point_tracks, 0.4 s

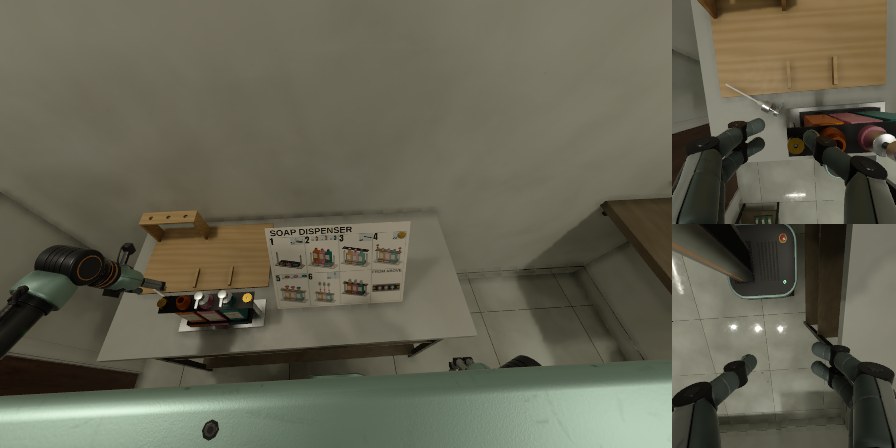R 299 391 614, 0 56 83, -5 -83 56, 60, tips 0 -39 145, 12 38 146, -12 38 146. L -502 170 703, -3 40 92, 100 8 0, 42, tips 0 30 145, 12 -29 147, -12 -29 147. Base. Camera 1685, 0 -56 -83
0: (486.5, 387.2, 0.514)
1: (467.7, 410.0, 0.591)
2: (456.8, 369.9, 0.636)
3: (0.000, -0.039, 0.145)
4: (0.012, 0.038, 0.146)
5: (-0.012, 0.038, 0.146)
10: (115.9, 276.7, 0.592)
11: (160.2, 286.9, 0.703)
12: (137.4, 285.1, 0.703)
13: (0.000, 0.030, 0.145)
14: (0.012, -0.029, 0.147)
15: (-0.012, -0.029, 0.147)
base: (0.000, 0.000, 0.000)

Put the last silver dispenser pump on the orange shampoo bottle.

0: (486.6, 387.2, 0.514)
1: (467.7, 410.1, 0.591)
2: (456.8, 369.7, 0.636)
4: (0.012, 0.039, 0.147)
5: (-0.012, 0.039, 0.147)
10: (121.3, 285.3, 0.638)
11: (162.1, 285.7, 0.757)
12: (140.3, 296.9, 0.743)
13: (0.000, 0.030, 0.146)
14: (0.012, -0.028, 0.146)
15: (-0.012, -0.028, 0.147)
